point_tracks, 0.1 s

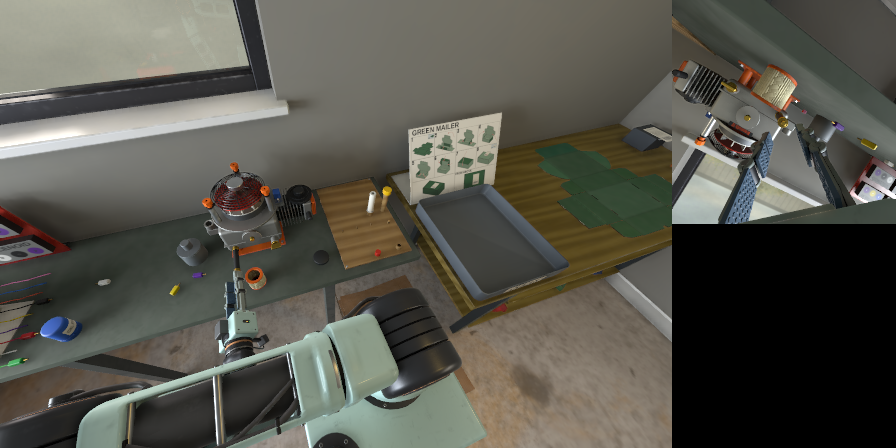R -302 175 713, -35 -65 68, -59 72 38, 42. Base. Camera 1537, 0 -61 -79
0: (236.1, 319.4, 0.632)
1: (237.8, 275.6, 0.702)
2: (228.8, 288.6, 0.725)
base: (0.000, 0.000, 0.000)

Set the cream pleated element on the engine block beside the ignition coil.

0: (229.7, 315.2, 0.611)
1: (238.7, 269.7, 0.692)
2: (225.3, 291.8, 0.721)
